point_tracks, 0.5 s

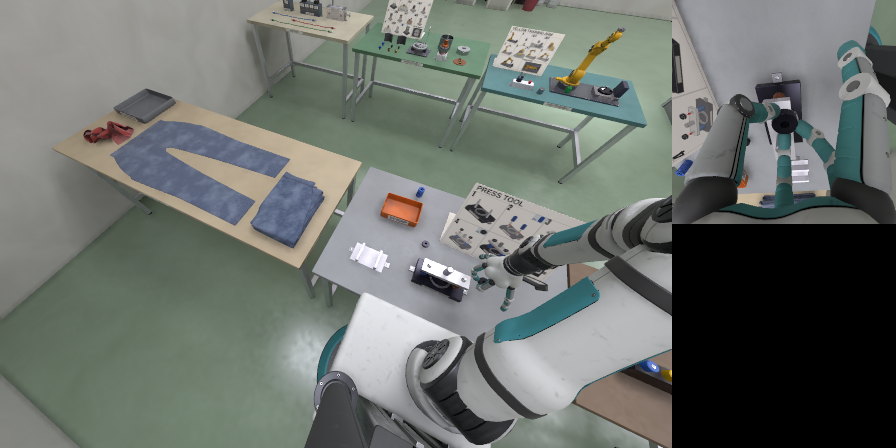R 511 198 773, 0 51 86, -100 6 -3, 27, tips 0 -21 145, 90 -29 145, 13 18 146, -12 18 146, -89 -29 145. Base. Camera 1791, 0 -51 -86
0: (505.8, 268.9, 0.670)
1: (489.8, 280.0, 0.774)
2: (476.4, 280.9, 0.773)
3: (0.000, -0.021, 0.145)
4: (0.090, -0.029, 0.145)
5: (0.013, 0.018, 0.146)
6: (-0.012, 0.018, 0.146)
7: (-0.089, -0.029, 0.145)
base: (0.000, 0.000, 0.000)

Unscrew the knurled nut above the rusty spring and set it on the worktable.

0: (526.9, 286.2, 0.647)
1: (504.6, 300.0, 0.743)
2: (496.4, 291.9, 0.757)
3: (0.000, -0.011, 0.140)
5: (0.005, 0.010, 0.141)
6: (-0.005, 0.010, 0.141)
